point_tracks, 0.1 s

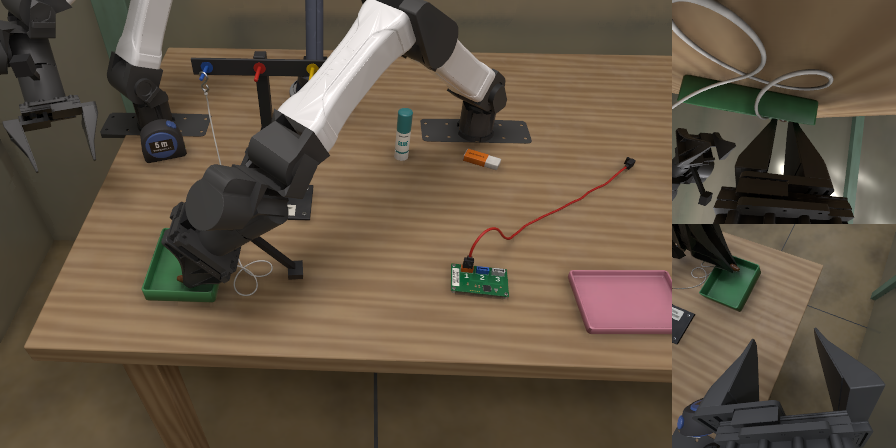R -393 -94 830, 26 96 6, -87 26 -42, 75. L -200 75 802, -78 40 48, -5 73 -69, 15. Camera 650, -1 -69 -72
0: (39.1, 76.7, 0.823)
1: (97.7, 150.9, 0.850)
2: (27.6, 165.1, 0.810)
10: (253.7, 244.1, 0.745)
11: (189.5, 286.8, 0.791)
12: (194.9, 267.2, 0.814)

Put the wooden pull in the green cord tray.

10: (252.6, 247.1, 0.748)
11: (188.5, 289.0, 0.793)
12: (193.7, 270.2, 0.816)
